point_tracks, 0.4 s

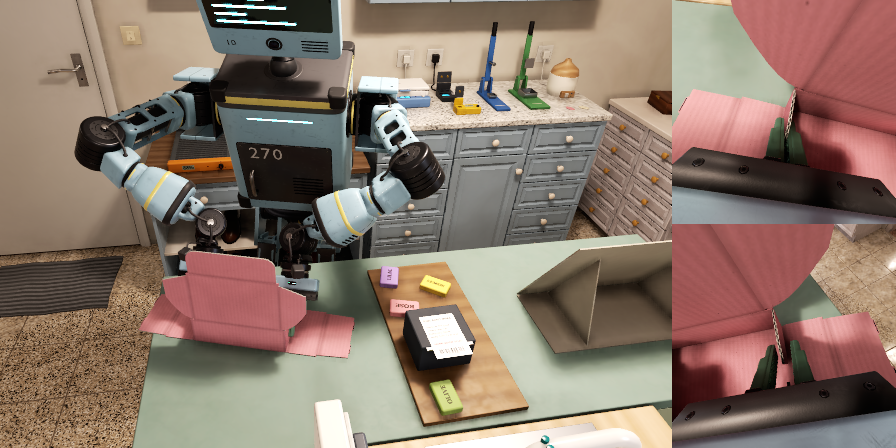R -313 205 1150, -11 99 -6, -99 -10 10, 19. L -107 240 1122, -10 99 -12, -99 -9 9, 2. Base. Camera 870, 2 -82 -57
0: (205.9, 259.9, 1.158)
1: (207.8, 312.7, 1.148)
2: (191.3, 310.7, 1.152)
10: (293.6, 276.4, 1.137)
11: (282.7, 329.2, 1.123)
12: (292.5, 330.3, 1.121)
base: (0.000, 0.000, 0.000)

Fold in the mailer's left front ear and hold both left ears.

0: (197.4, 245.9, 1.105)
1: (203.1, 298.2, 1.125)
2: (190.5, 296.9, 1.129)
10: (294.2, 278.7, 1.145)
11: (282.9, 331.2, 1.129)
12: (293.0, 332.3, 1.127)
